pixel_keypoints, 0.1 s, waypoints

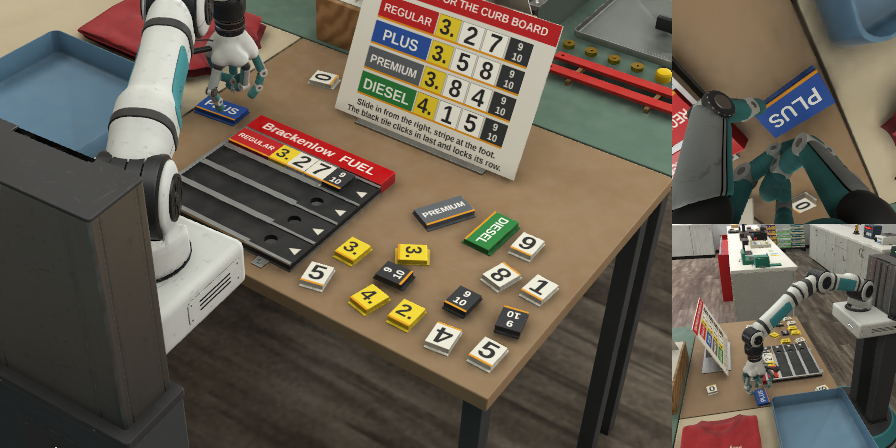R -208 -262 2281, -1 78 62, 53 -53 67, 64, tips 0 -47 145, -20 7 93, 21 29 147, -22 30 147, 13 4 121. Base. Camera 1280, 0 -78 -63

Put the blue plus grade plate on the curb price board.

R395230500385323500411293501t500499501i500500500m500501500r501501500l502500498 B500500500
